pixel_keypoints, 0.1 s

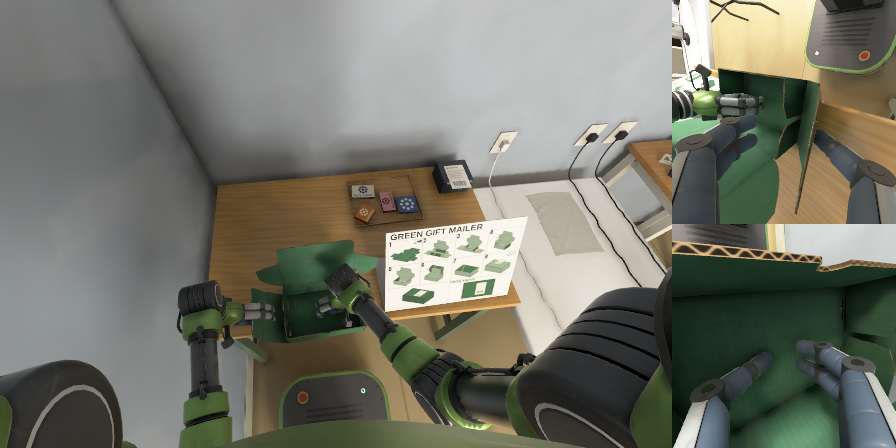R -27 279 992, -48 53 70, -86 -14 -48, 25, tips 0 -21 145, 12 21 146, -12 21 147. L -209 265 870, 62 31 72, -76 44 47, 59, tips 0 40 146, 12 -36 147, -12 -37 147. Base. Camera 1023, 0 -51 -86

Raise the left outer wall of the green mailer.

R510610509502630515481630500t500469503i500499500m500500500 L404621488433634485450623486t500497500i500500500m500500500
